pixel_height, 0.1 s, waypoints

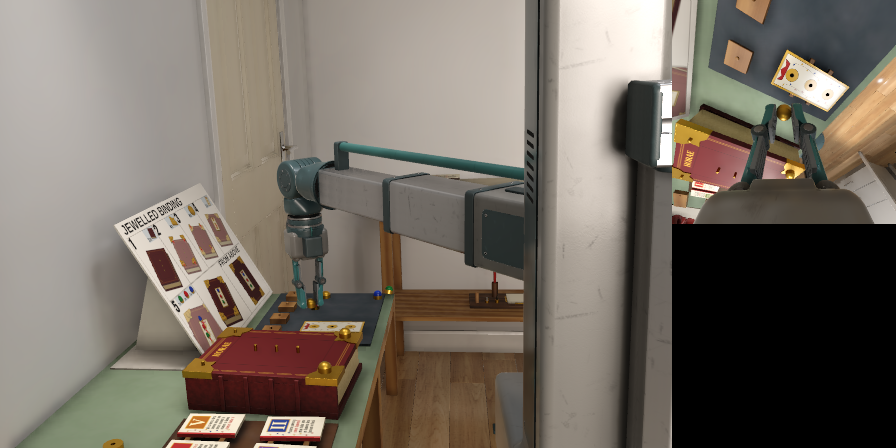R -71 423 1253, 0 100 0, 94 0 35, 19. Camera 510, -1 22 98, 100 5 0

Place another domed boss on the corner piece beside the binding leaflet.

R277298102500500501490
